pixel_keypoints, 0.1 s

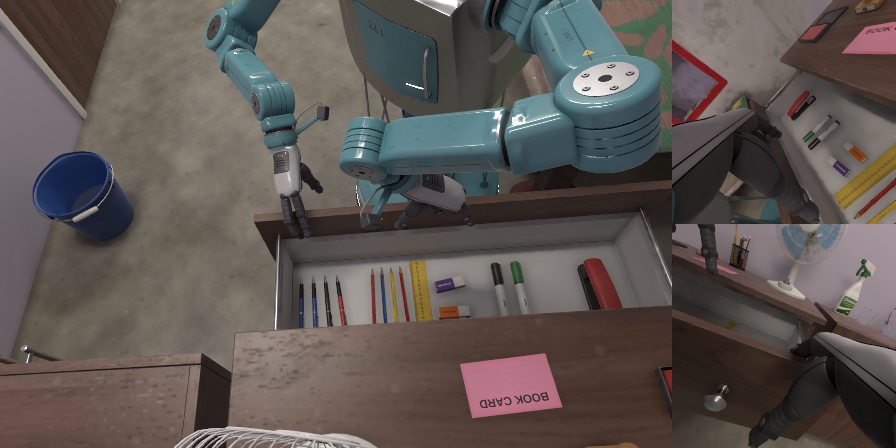R -49 -28 927, 40 64 66, -21 76 -61, 96, tips 15 -12 123, 21 108 123, 4 107 125. L 168 -2 779, 11 46 88, -99 5 10, 72, tips 15 12 123, 16 -105 124, 6 -44 74. Camera 930, -11 -48 -87

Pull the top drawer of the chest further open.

R444409494482444492467508490t500500500i498495501m500500500 L603449522572507518623503519t500494501i500505501m500500501
